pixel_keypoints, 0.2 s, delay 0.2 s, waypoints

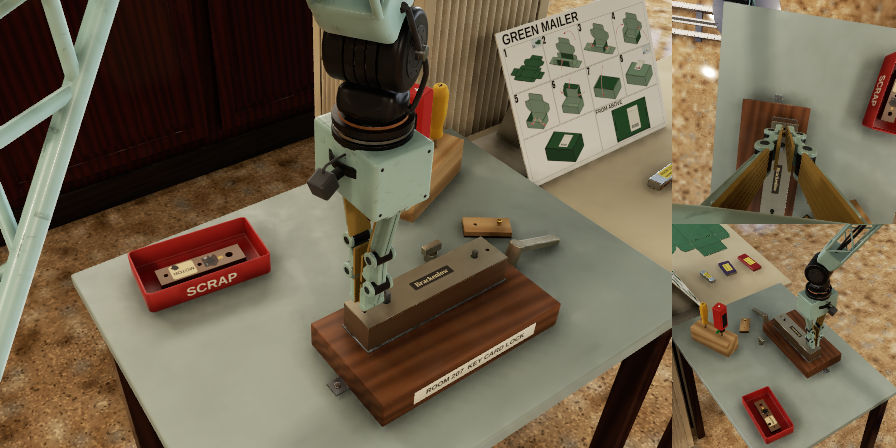R 40 83 924, 0 78 63, -56 -52 64, 7. Base. Camera 778, 0 -78 -63

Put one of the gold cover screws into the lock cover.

R530498506532610509523597503 B500500500
